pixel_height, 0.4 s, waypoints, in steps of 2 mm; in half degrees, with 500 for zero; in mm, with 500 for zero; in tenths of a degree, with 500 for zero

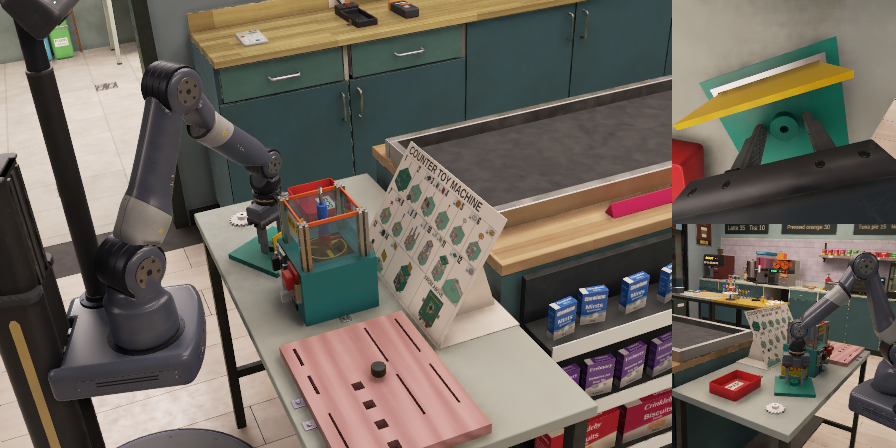R -224 995 1662, 0 100 0, -63 0 -78, 52. Base. Camera 1805, -4 50 87, 100 7 0

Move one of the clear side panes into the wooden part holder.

R271233419500500500500 B500500500
